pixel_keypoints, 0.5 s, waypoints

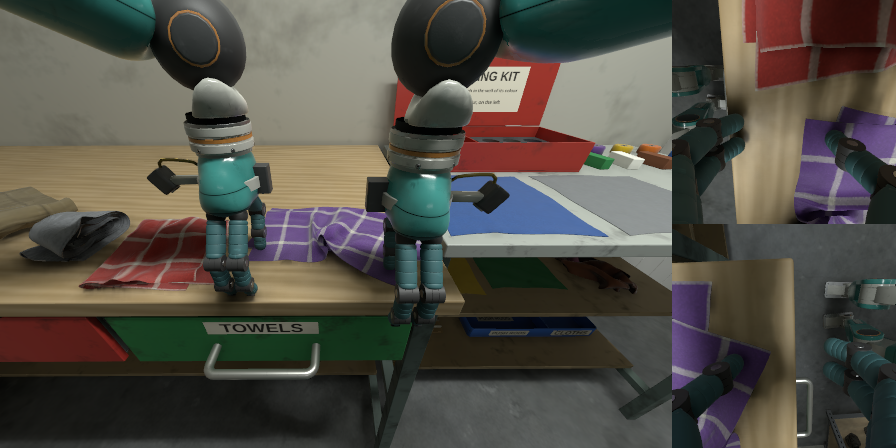R 74 72 289, -1 86 51, 1 51 -86, 70, tips 0 -45 145, 12 42 147, -12 43 146. L -115 49 324, -1 85 52, 0 -52 85, 71, tips 0 45 145, 12 -43 147, -12 -43 147. Base. Head 0 33. Camera 1055, 0 -84 -54

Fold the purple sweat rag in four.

R639459467595563470625646475t500501501i500500500m500501500 L369459332409561375381644352t500497501i500500500m500500500
